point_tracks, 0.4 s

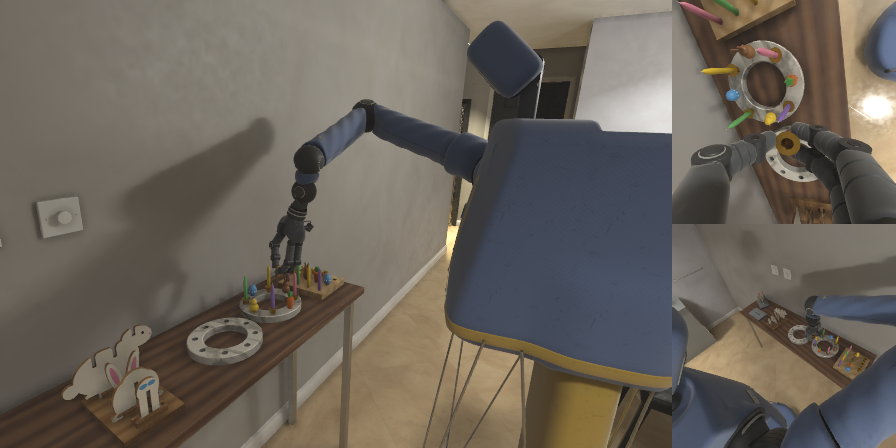R -184 136 1209, -33 90 29, 62 44 -65, 16, tips 0 -20 176, 15 18 178, -15 19 178. Base. Camera 659, 3 -96 -26
0: (289.3, 232.2, 1.174)
1: (275.5, 262.3, 1.221)
2: (281.3, 268.0, 1.198)
3: (0.000, -0.020, 0.176)
4: (0.015, 0.018, 0.178)
5: (-0.015, 0.019, 0.178)
base: (0.000, 0.000, 0.000)

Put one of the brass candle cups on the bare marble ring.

0: (268.2, 244.2, 1.101)
1: (255.9, 278.1, 1.138)
2: (259.9, 281.6, 1.125)
3: (0.000, -0.017, 0.175)
4: (0.015, 0.015, 0.177)
5: (-0.015, 0.016, 0.177)
